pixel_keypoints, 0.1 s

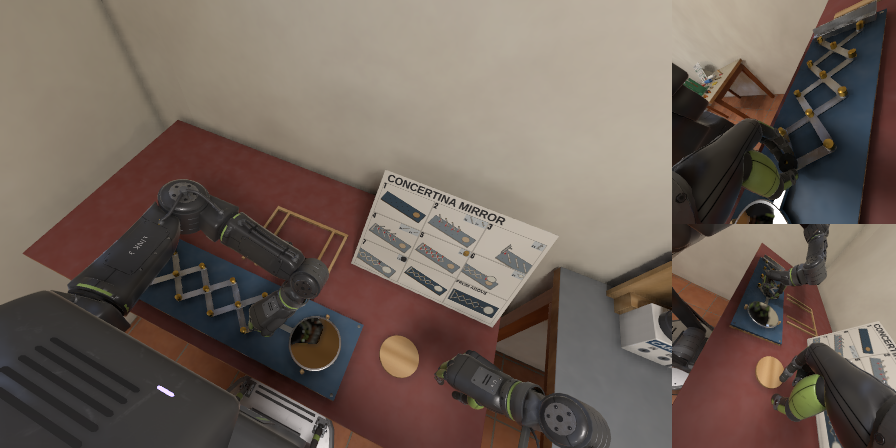R 224 323 615, -6 54 84, -72 -60 34, 10, tips 15 29 125, 15 64 125, 7 43 74, -10 40 66, -21 39 59. L -164 238 778, -5 54 84, 91 -32 26, 20, tips 18 -29 124, 23 -65 125, 6 -63 124, -10 -43 56, -22 -42 51. Base. Camera 838, 6 -54 -84

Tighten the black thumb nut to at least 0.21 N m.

R638731500619753498604732501t500500500i500500500m500501499r500500500l501499499 L427616501439637497428642503t498468487i498515495m500510496r500500500l500500500 B500500500
